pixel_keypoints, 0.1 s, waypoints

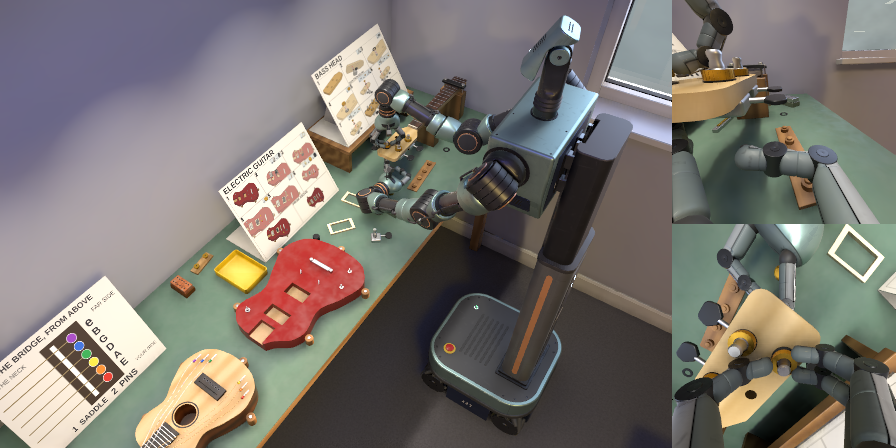R 189 -289 2066, 6 67 74, -100 10 -1, 17, tips 0 -19 129, 12 15 131, -12 15 130. L 271 -207 2069, 68 -54 50, 73 54 -42, 56, tips 0 -28 106, 12 -103 129, -12 -100 131. Base. Camera 1497, -6 -67 -74

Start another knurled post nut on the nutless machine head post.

R550343500553382500547383500t500503499i500497498m500498500 L551440499580424499562407501t500500501i500496496m500500500 B500500500
